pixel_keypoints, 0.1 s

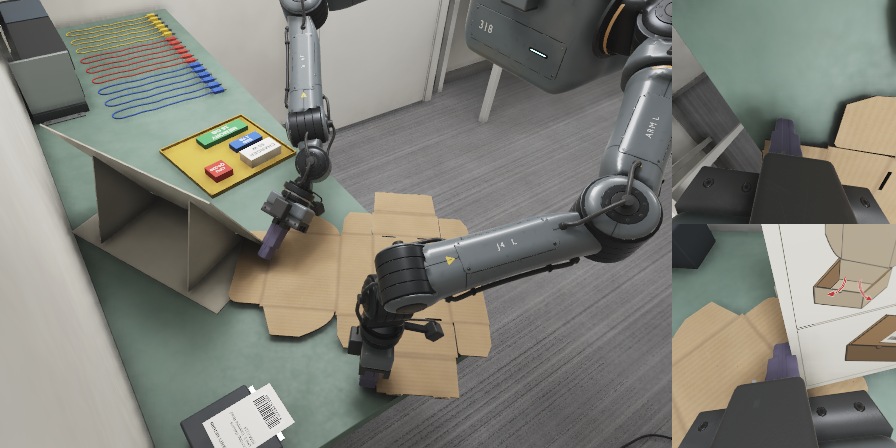R -145 60 1017, -48 88 1, -81 -45 38, 0. L 56 270 851, -11 78 62, 11 -61 79, 0. Base. Camera 1622, 3 -71 -70

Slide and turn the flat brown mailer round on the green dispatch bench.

R455467502432546501423538504 L544665502533722504533740499 B500500500
